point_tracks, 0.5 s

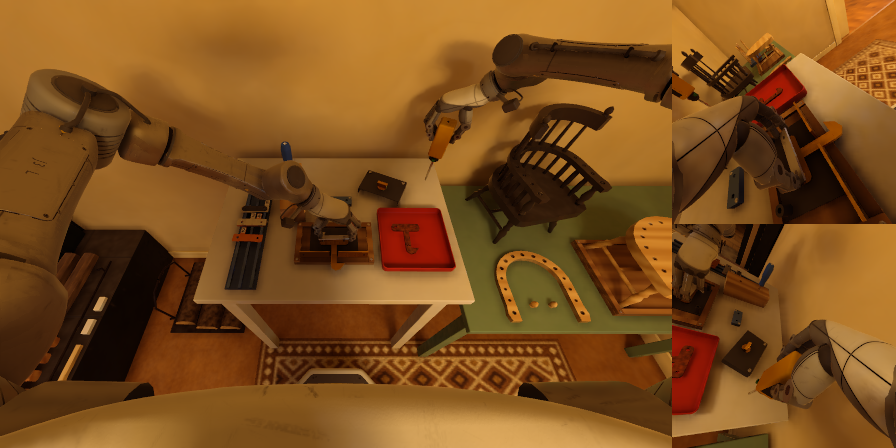R 290 -239 722, 2 54 84, -90 -35 25, 36, tips 14 23 134, 25 75 135, 6 75 135, -11 75 131. L 0 32 744, 2 57 82, -100 1 1, 69, tips 11 -6 134, 25 -93 135, 6 -89 134, -11 -46 61. Base. Head 0 55. Camera 680, 0 -57 -82
0: (457.3, 93.8, 0.621)
1: (451.3, 138.4, 0.715)
2: (430.9, 132.8, 0.729)
3: (0.014, 0.023, 0.134)
4: (0.025, 0.075, 0.135)
5: (0.006, 0.075, 0.135)
6: (-0.011, 0.075, 0.131)
10: (334.2, 208.0, 0.645)
11: (319.2, 234.4, 0.744)
12: (350.8, 234.0, 0.743)
13: (0.011, -0.006, 0.134)
14: (0.025, -0.093, 0.135)
15: (0.006, -0.089, 0.134)
16: (-0.011, -0.046, 0.061)
base: (0.000, 0.000, 0.000)
head: (0.000, 0.959)

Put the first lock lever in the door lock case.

0: (457.7, 93.4, 0.620)
1: (448.8, 137.4, 0.716)
2: (433.9, 133.3, 0.726)
3: (0.020, 0.062, 0.120)
4: (0.022, 0.052, 0.128)
5: (0.006, 0.062, 0.130)
6: (-0.011, 0.070, 0.130)
10: (334.3, 213.9, 0.662)
11: (322.1, 239.0, 0.761)
12: (347.9, 238.8, 0.760)
13: (0.012, -0.015, 0.134)
14: (0.025, -0.089, 0.135)
15: (0.007, -0.087, 0.135)
16: (-0.011, -0.047, 0.060)
base: (0.000, 0.000, -0.001)
